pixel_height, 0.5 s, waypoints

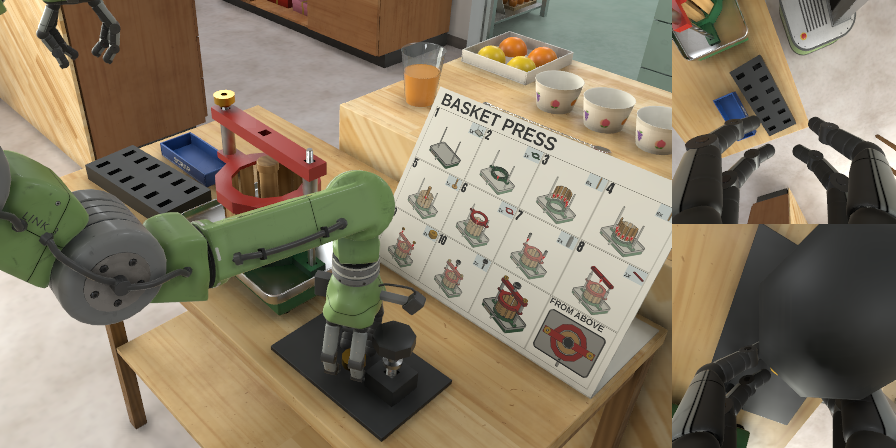R 27 702 670, 0 100 0, -32 0 -95, 31, tips 19 -23 147, 18 24 147, -18 24 147, -18 -24 146. L -414 439 1098, 0 100 0, -95 0 -32, 53, tips 18 34 147, 18 -34 147, -18 -18 147, -18 19 147. Base. Camera 728, 0 58 81, 100 -1 0

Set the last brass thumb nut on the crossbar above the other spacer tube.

R353345047500500500501t500499500i500501500m500500500r500500500 L084052289500500500501i500499500m500500500r500500500 B500500500
